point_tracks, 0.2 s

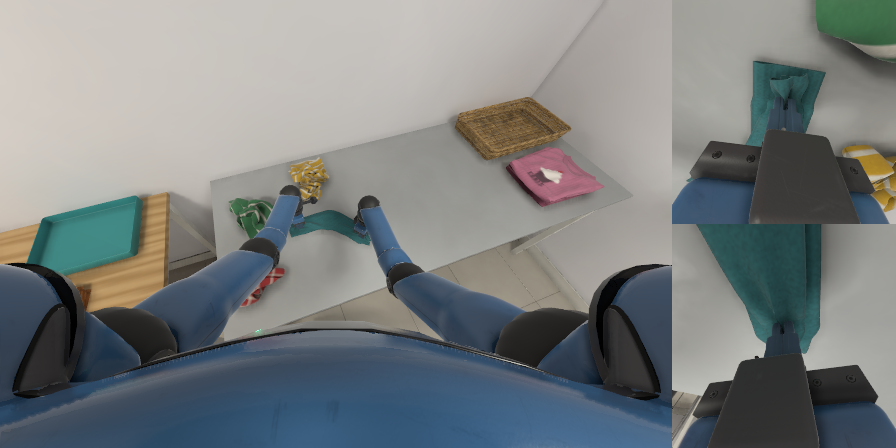R 117 47 992, 0 50 86, 57 -71 41, 3. L -166 5 1015, 0 50 87, -34 -82 47, 4. Base. Head 0 60. Camera 1700, 0 -50 -87
0: (364.6, 219.7, 0.888)
1: (360.2, 235.6, 0.987)
2: (362.9, 231.7, 0.996)
10: (294.0, 209.6, 0.911)
11: (297.6, 222.0, 1.021)
12: (299.0, 226.3, 1.010)
base: (0.000, 0.000, 0.000)
head: (0.002, 1.048)

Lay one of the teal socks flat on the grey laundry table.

0: (364.6, 219.7, 0.888)
1: (358.2, 238.4, 0.980)
2: (364.8, 229.1, 1.004)
10: (294.1, 209.7, 0.913)
11: (296.7, 219.4, 1.030)
12: (300.0, 229.5, 1.003)
